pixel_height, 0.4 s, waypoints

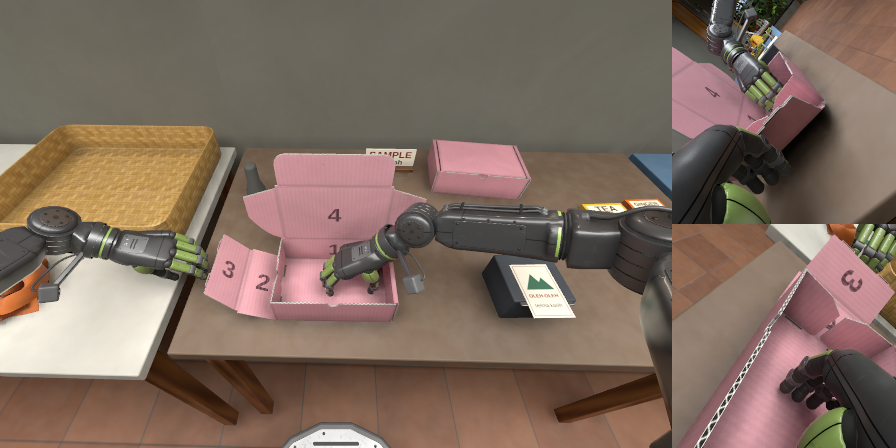R 33 577 319, -1 100 -1, -100 -1 0, 72, tips 15 4 124, 21 91 125, 4 91 126, -13 91 121, -27 93 108. L -310 537 332, 32 93 16, -95 31 7, 56, tips 15 -12 125, 21 -84 126, 4 -82 126, -12 -81 122, -27 -78 109. Base. Head 0 49. Camera 594, 0 75 66, 100 0 0

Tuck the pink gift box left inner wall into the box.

R351291008499500499499t499503500m499505502r500500500l499501500 L203267083500500498482t500491500i500510499m500509500r500507500l500503500 B500500500
